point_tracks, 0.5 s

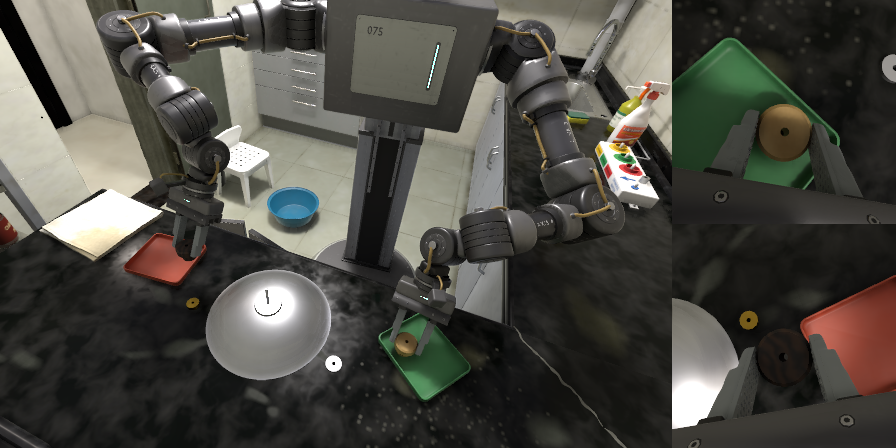R -325 49 727, -29 92 24, -88 -36 32, 44. L 143 238 675, -31 93 19, -88 -35 31, 44. Camera 1418, 6 -73 -68
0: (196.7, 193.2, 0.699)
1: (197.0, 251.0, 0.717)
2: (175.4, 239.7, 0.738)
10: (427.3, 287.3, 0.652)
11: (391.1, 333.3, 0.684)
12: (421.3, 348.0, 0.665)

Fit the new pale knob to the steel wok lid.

0: (171.4, 190.5, 0.745)
1: (166.2, 243.4, 0.765)
2: (152.6, 232.4, 0.788)
10: (427.3, 287.3, 0.652)
11: (393.2, 334.4, 0.683)
12: (418.9, 346.9, 0.666)
